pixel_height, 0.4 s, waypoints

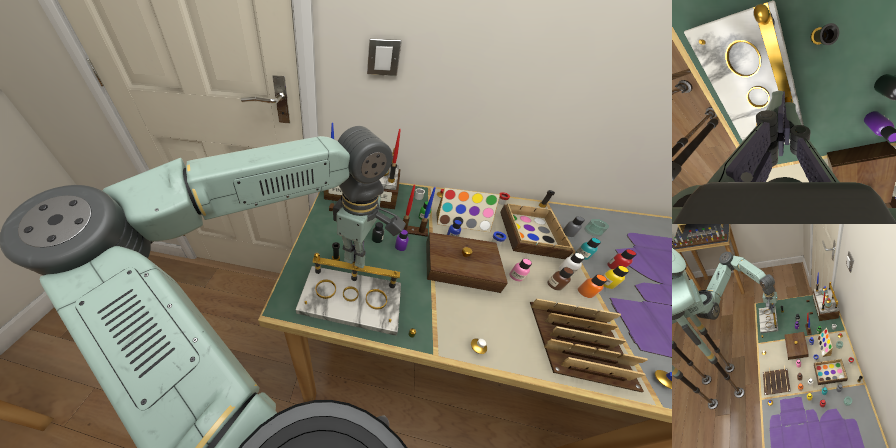R 43 447 377, 0 100 0, 47 0 88, 0. Base. Camera 547, 0 68 73, 100 0 0

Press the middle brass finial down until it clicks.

R354263081500500500500 B500500500
